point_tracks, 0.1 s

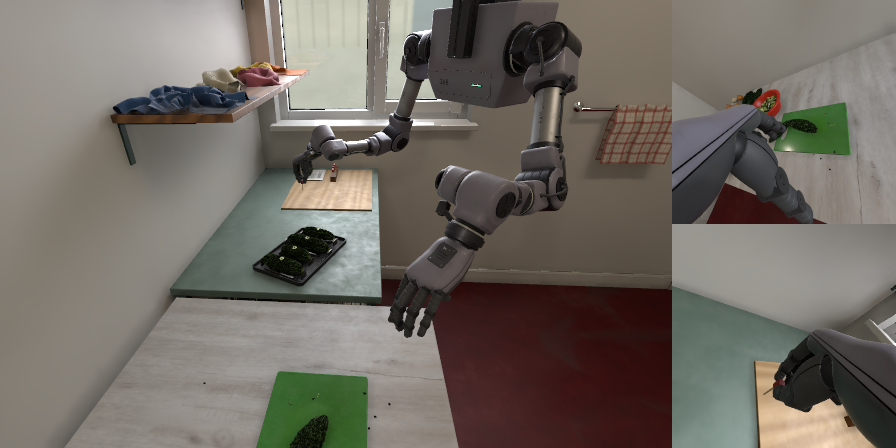R -137 -181 1441, 0 86 50, -78 -31 54, 2, tips 15 37 124, 21 58 126, 5 51 125, -12 43 55, -28 41 51. L 155 150 629, 3 88 47, 86 -26 44, 96, tips 15 12 123, 26 -105 124, 5 -106 125, -16 -106 122, -40 -102 103. Base. Camera 674, -3 -88 -47
0: (300.1, 150.6, 1.381)
1: (303.6, 179.6, 1.435)
2: (299.6, 178.3, 1.447)
3: (0.015, 0.037, 0.124)
4: (0.021, 0.058, 0.126)
5: (0.005, 0.051, 0.125)
6: (-0.012, 0.043, 0.055)
7: (-0.028, 0.041, 0.051)
10: (428.0, 250.4, 0.572)
11: (444.7, 295.5, 0.654)
12: (395.9, 319.2, 0.604)
13: (0.015, 0.012, 0.123)
14: (0.026, -0.105, 0.124)
15: (0.005, -0.106, 0.125)
16: (-0.016, -0.106, 0.122)
17: (-0.040, -0.102, 0.103)
base: (0.000, 0.000, 0.000)

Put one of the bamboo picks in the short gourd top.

0: (303.4, 154.6, 1.337)
1: (306.6, 184.2, 1.393)
2: (302.1, 183.4, 1.399)
3: (0.017, 0.047, 0.121)
4: (0.020, 0.047, 0.122)
6: (-0.012, 0.044, 0.055)
10: (428.0, 250.4, 0.573)
11: (444.7, 295.5, 0.655)
12: (396.0, 319.2, 0.604)
